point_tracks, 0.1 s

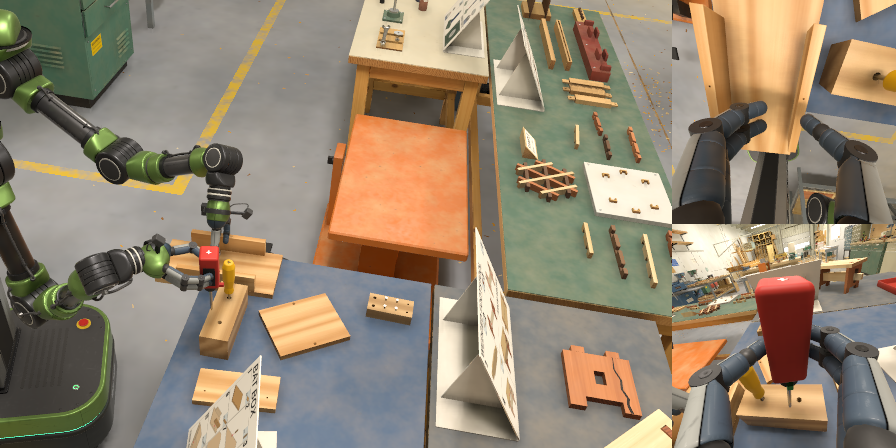R -290 101 1527, 97 20 16, -3 72 -70, 35, tips 0 -24 143, 12 28 147, -12 28 147. L -304 55 1765, -9 76 65, -7 64 -76, 36, tips 0 27 145, 12 -27 146, -12 -26 146. Base. Camera 2108, 9 -76 -64
0: (152.6, 257.5, 1.507)
1: (208.3, 258.7, 1.546)
2: (204.2, 277.4, 1.508)
3: (0.000, -0.024, 0.143)
4: (0.012, 0.028, 0.147)
5: (-0.012, 0.028, 0.147)
10: (217.3, 208.8, 1.687)
11: (216.0, 251.6, 1.744)
12: (220.4, 237.2, 1.786)
13: (0.000, 0.027, 0.145)
14: (0.012, -0.027, 0.146)
15: (-0.012, -0.026, 0.146)
base: (0.000, 0.000, 0.000)

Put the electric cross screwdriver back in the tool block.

0: (162.2, 257.1, 1.523)
1: (216.6, 263.2, 1.550)
2: (212.9, 275.0, 1.519)
3: (0.000, 0.007, 0.129)
4: (0.012, -0.002, 0.136)
5: (-0.012, -0.002, 0.136)
10: (217.3, 208.9, 1.687)
11: (216.0, 251.6, 1.743)
12: (220.4, 237.2, 1.786)
14: (0.012, -0.026, 0.147)
15: (-0.012, -0.027, 0.147)
